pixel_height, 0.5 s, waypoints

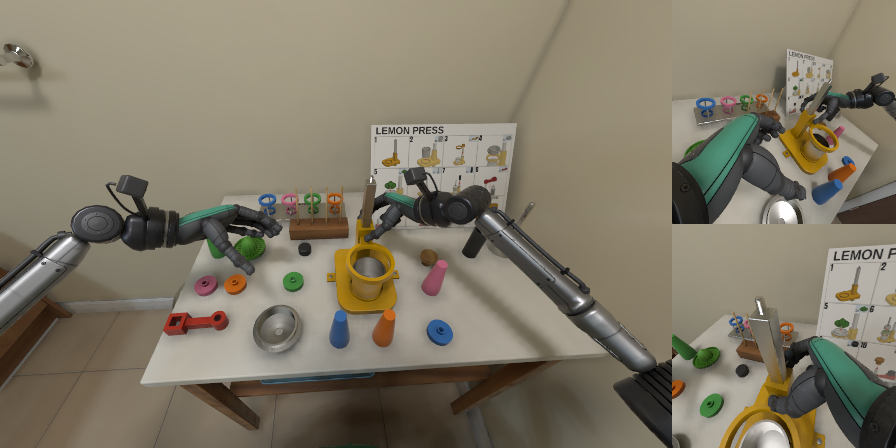R 77 389 408, -65 76 -6, -7 2 100, 48, tips 15 15 125, 24 78 126, 6 78 125, -10 41 63, -22 40 57. L -131 335 298, 79 57 -23, -27 -2 -96, 88, tips 16 5 125, 21 -97 126, 4 -98 126, -12 -99 122, -27 -97 106. Base. Camera 522, 1 68 73, 100 -1 0

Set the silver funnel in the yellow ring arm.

R391212185503494495547t500476499i500524500m500525500r500500502l501499502 L261245188500500500501t500500500m500500500r500500500l500498500 B500500500
